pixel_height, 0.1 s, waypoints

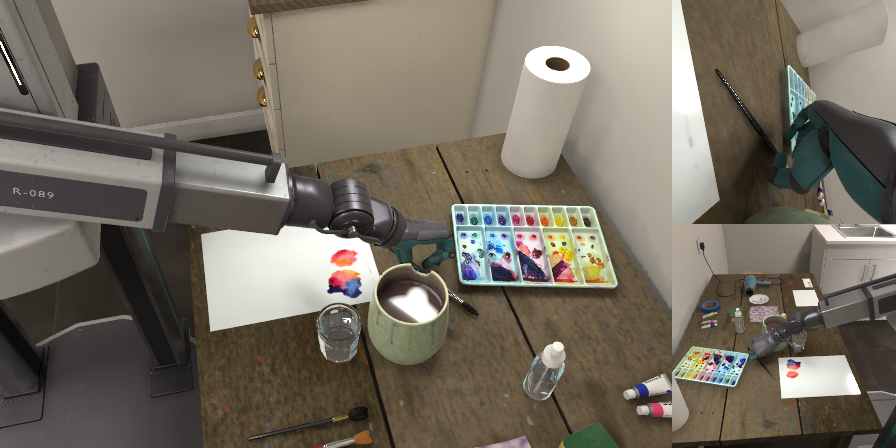R 151 861 620, 35 86 -37, 73 0 69, 9, tips 17 28 104, 18 67 105, 6 36 86, -9 31 78, -18 32 70. Camera 887, -1 76 65, 100 1 0

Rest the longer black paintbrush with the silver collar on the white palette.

R430276016500500500499t500500501i500500500m500500500r500500499l501500500
